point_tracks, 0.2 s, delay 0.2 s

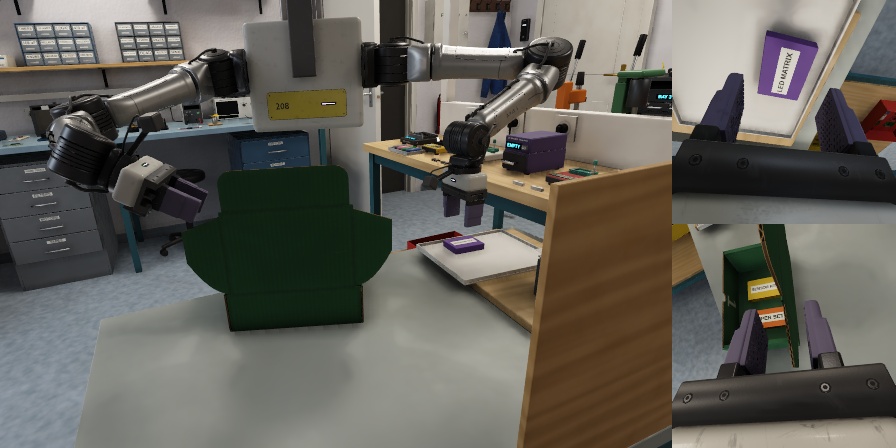R -225 -31 664, 89 41 21, 5 36 -93, 36. L 286 -19 956, 5 94 34, -35 -31 89, 67. Camera 429, -5 -94 -34
0: (116.8, 169.7, 0.639)
1: (197.0, 197.7, 0.690)
2: (187.7, 209.0, 0.638)
10: (463.9, 162.5, 0.915)
11: (449.6, 209.4, 0.994)
12: (473.1, 220.4, 0.917)

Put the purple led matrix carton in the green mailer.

0: (116.3, 169.7, 0.638)
1: (196.6, 197.7, 0.689)
2: (187.2, 209.0, 0.637)
10: (465.3, 175.0, 0.930)
11: (452.3, 220.1, 1.010)
12: (473.8, 232.0, 0.932)
